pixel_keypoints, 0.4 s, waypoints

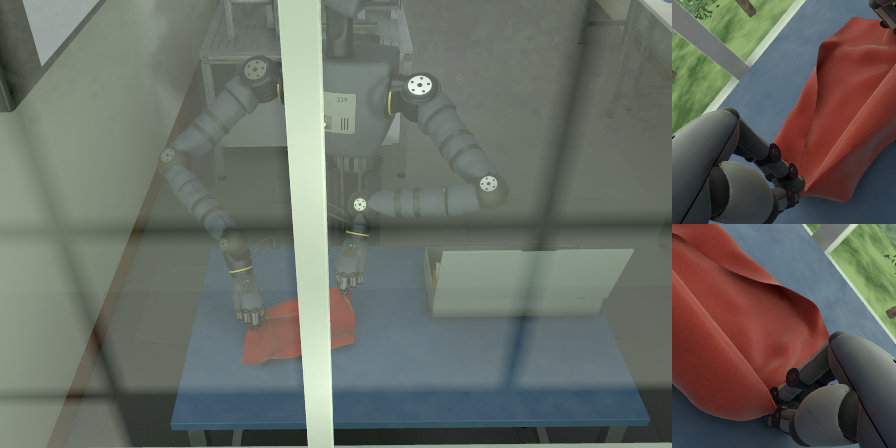R -204 253 1755, 1 78 62, 36 58 -73, 0, tips 14 40 125, 26 47 125, 4 50 125, -10 40 62, -21 40 56. L 23 165 1736, 2 80 61, 32 -58 75, 0, tips 12 -40 124, 23 -45 124, 7 -50 126, -10 -43 56, -22 -42 51. Base. Camera 1272, -2 -80 -60

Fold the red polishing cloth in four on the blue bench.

R417595501420641501422648501t504533485i494488495m501488493r500500496l500501496 L507541500509590500507598500t506470486i496512494m497515491r500500500l500500500
